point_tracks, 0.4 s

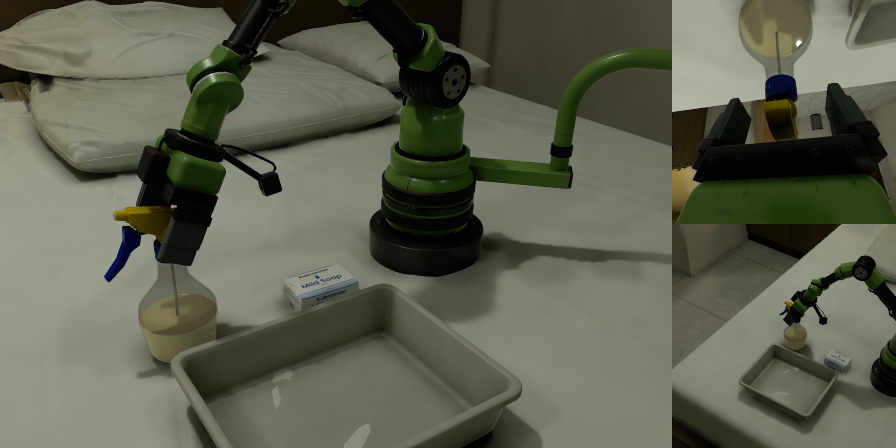R -199 12 745, -37 91 20, 51 38 -77, 94. Camera 988, -1 -90 -44
0: (196.6, 135.7, 0.722)
1: (147.8, 214.8, 0.790)
2: (177.9, 253.6, 0.701)

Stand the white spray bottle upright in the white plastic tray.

0: (194.3, 142.0, 0.723)
1: (145.6, 220.5, 0.790)
2: (175.4, 259.9, 0.702)
